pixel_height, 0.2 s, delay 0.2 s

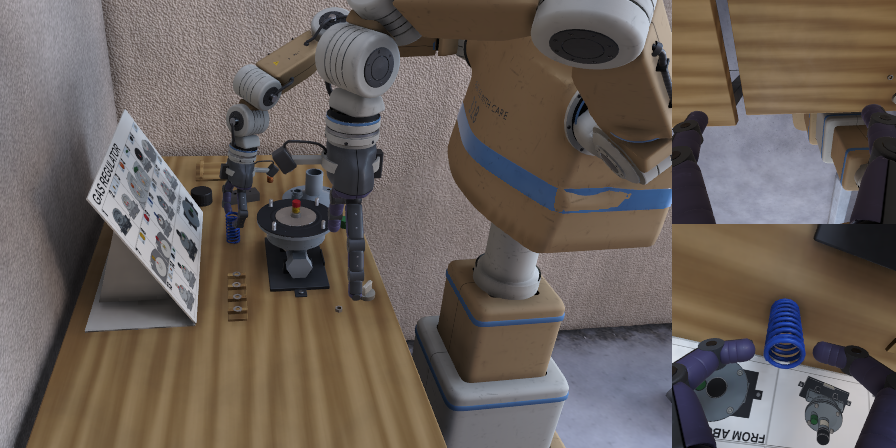R -195 662 1154, -16 98 -7, 41 0 -91, 44, tips 0 -30 130, 0 30 131. L 31 393 621, 0 100 0, -16 0 99, 126, tips 0 75 146, 0 -74 147. Base. Camera 714, 3 49 87, 100 -5 0

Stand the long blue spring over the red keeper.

R231227034500500500499t500500500i500500500 L343251320 B500500500
